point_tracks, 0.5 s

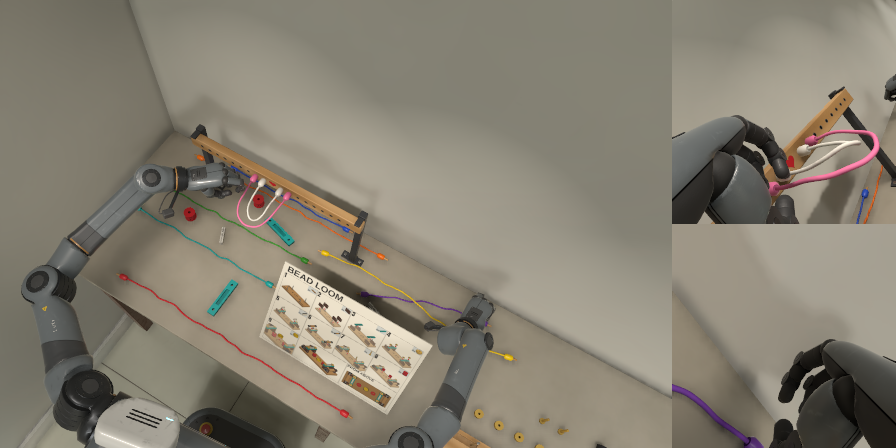R 419 263 1471, 42 32 85, 46 -88 10, 6, tips 17 30 107, 25 62 109, 6 43 75, -13 40 66. L -270 -89 1355, 51 26 82, -83 42 38, 6, tips 17 -30 107, 25 -63 109, 6 -44 75, -13 -40 67. Base. Camera 1465, 7 -45 -89
0: (470.5, 305.6, 1.370)
1: (476.6, 317.1, 1.470)
2: (480.5, 309.0, 1.473)
3: (0.017, 0.030, 0.107)
4: (0.025, 0.062, 0.109)
5: (0.006, 0.043, 0.075)
6: (-0.013, 0.040, 0.066)
10: (202.3, 174.7, 1.257)
11: (230.8, 192.1, 1.360)
12: (238.2, 187.7, 1.350)
13: (0.017, -0.030, 0.107)
14: (0.025, -0.063, 0.109)
15: (0.006, -0.044, 0.075)
16: (-0.013, -0.040, 0.067)
base: (0.000, 0.000, 0.000)

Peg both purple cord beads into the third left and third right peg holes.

0: (474.3, 304.9, 1.375)
1: (480.4, 322.4, 1.467)
2: (484.6, 314.6, 1.472)
4: (0.026, 0.063, 0.109)
10: (202.2, 175.5, 1.256)
11: (230.8, 192.7, 1.359)
12: (238.2, 188.2, 1.349)
14: (0.025, -0.062, 0.109)
15: (0.006, -0.043, 0.075)
16: (-0.013, -0.040, 0.066)
